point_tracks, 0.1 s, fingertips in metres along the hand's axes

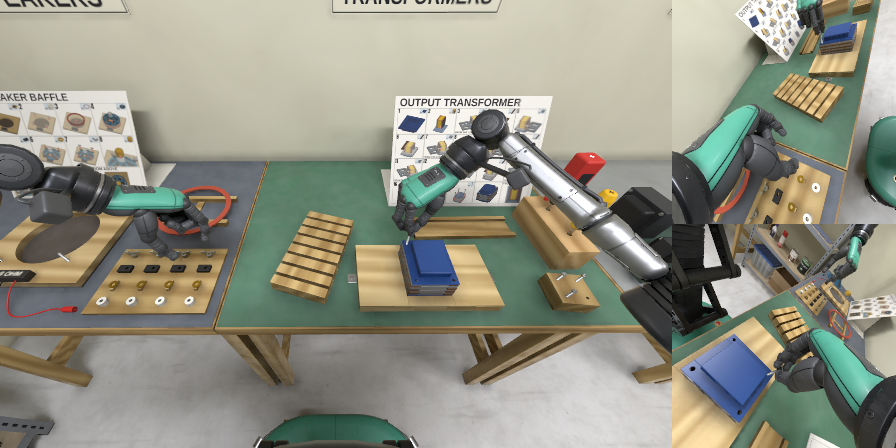R 164 8 532, -1 70 71, -96 18 -19, 0, tips 15 40 124, 24 54 125, 6 57 125, -10 41 63, -21 40 57. L -265 36 449, 12 76 64, -70 52 -49, 26, tips 15 -18 125, 15 -75 126, 6 -43 74, -10 -40 66, -22 -39 60. Base. Head 0 42. Camera 518, 0 -68 -73
0: (427.4, 180.5, 0.447)
1: (416.2, 225.8, 0.534)
2: (407.5, 227.6, 0.530)
3 thumb: (0.015, 0.040, 0.124)
4 index: (0.024, 0.054, 0.125)
5 middle: (0.006, 0.057, 0.125)
6 ring: (-0.010, 0.041, 0.063)
7 little: (-0.021, 0.040, 0.057)
10: (148.3, 185.8, 0.373)
11: (174.7, 250.3, 0.438)
12: (200.0, 236.1, 0.461)
13 thumb: (0.015, -0.018, 0.125)
14 index: (0.015, -0.075, 0.126)
15 middle: (0.006, -0.043, 0.074)
16 ring: (-0.010, -0.040, 0.066)
17 little: (-0.022, -0.039, 0.060)
base: (0.000, 0.000, 0.000)
head: (-0.003, 0.733)

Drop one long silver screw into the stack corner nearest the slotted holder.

0: (426.6, 182.7, 0.450)
1: (415.5, 227.4, 0.538)
2: (407.1, 229.1, 0.534)
3 thumb: (0.015, 0.043, 0.124)
4 index: (0.024, 0.051, 0.126)
5 middle: (0.006, 0.056, 0.125)
10: (148.3, 185.8, 0.373)
11: (174.7, 250.3, 0.438)
12: (200.0, 236.1, 0.460)
17 little: (-0.021, -0.039, 0.060)
